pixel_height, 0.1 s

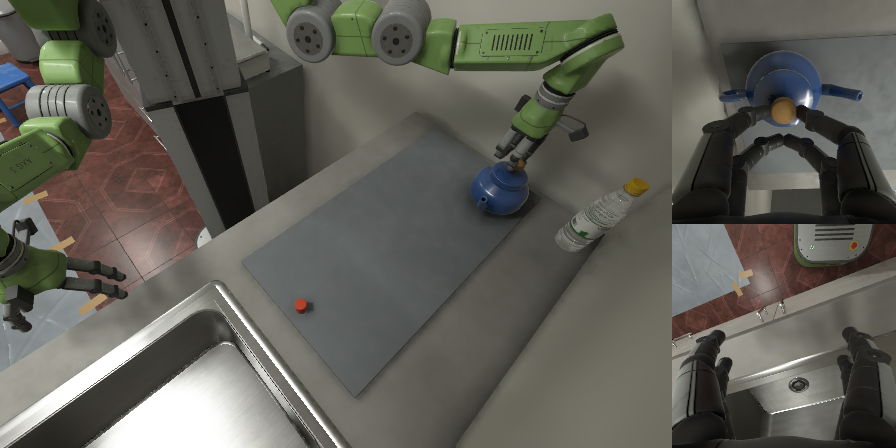R -430 566 203, 0 100 0, 91 0 40, 126, tips 18 -74 147, 18 74 147, -18 74 147, -18 -74 147. L 426 506 535, 0 100 0, -78 0 -62, 23, tips 18 19 146, 18 -21 147, -18 -6 142, -18 6 142. Base. Camera 652, 4 83 56, 100 -5 0

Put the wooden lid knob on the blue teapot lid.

R073299085500500500500 L510157147500497500501t500502500i500500500m500498500r500501500 B500500500
